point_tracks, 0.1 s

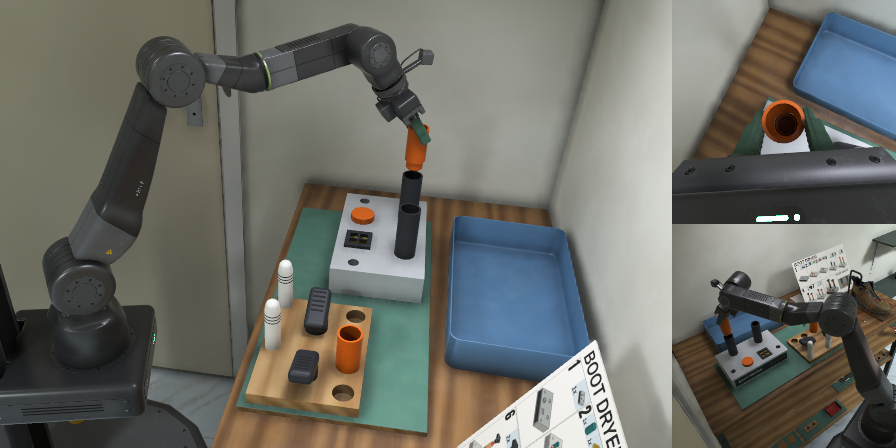R 172 -189 1362, 48 60 64, 36 53 -77, 43. Base. Camera 1673, 5 -83 -55
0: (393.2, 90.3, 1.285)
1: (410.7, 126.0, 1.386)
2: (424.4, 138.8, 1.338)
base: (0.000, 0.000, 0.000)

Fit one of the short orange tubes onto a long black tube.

0: (392.5, 92.7, 1.287)
1: (410.9, 129.0, 1.385)
2: (422.7, 140.1, 1.344)
